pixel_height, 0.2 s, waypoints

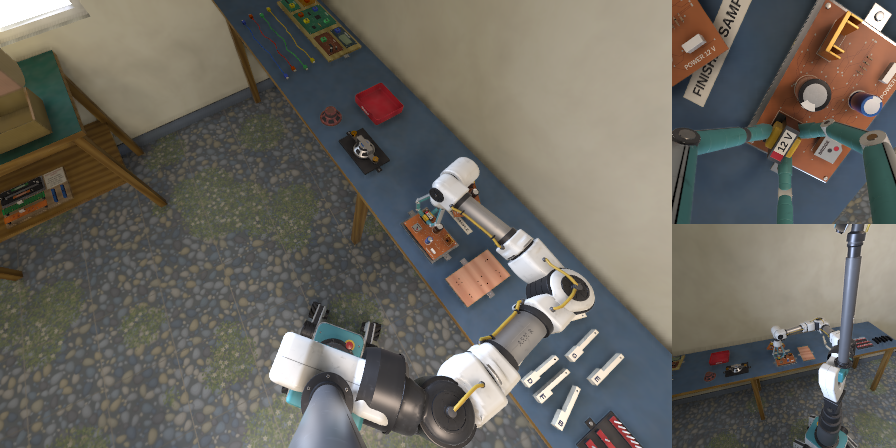R 342 969 424, -1 100 0, -85 -1 -53, 25, tips 0 -20 197, 16 10 198, -15 10 198. Base. Camera 1008, 0 93 38, 100 0 0

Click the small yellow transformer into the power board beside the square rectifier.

R427216039499500500506t500533487i461476480m538476480
